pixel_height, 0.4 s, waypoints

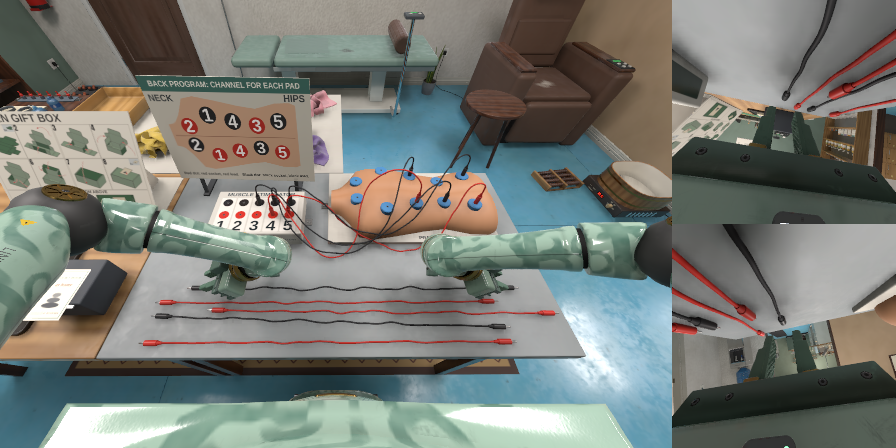R 383 543 248, 82 57 0, 0 0 100, 24. L -300 543 247, -82 57 1, -1 0 -100, 24. Base. Head 0 53. Camera 593, 0 80 61, 100 0 0

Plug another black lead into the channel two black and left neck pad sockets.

R507283024500502500497 L197284024500500500497 B500500500
